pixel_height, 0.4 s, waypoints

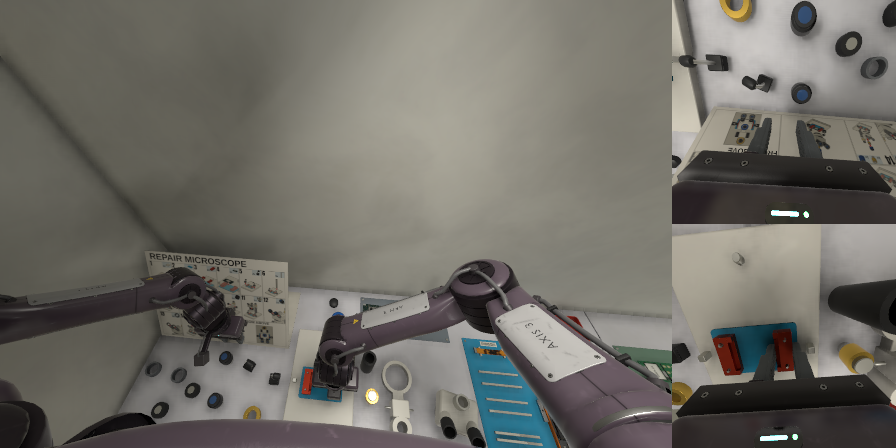R 0 799 125, 0 100 0, 100 0 -9, 23. L -294 741 227, 0 100 0, -100 0 10, 35. Base. Head 5 48. Camera 837, 0 74 67, 100 0 0

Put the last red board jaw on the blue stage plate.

R335383038500500500512 L232338096500500500500 B500500500
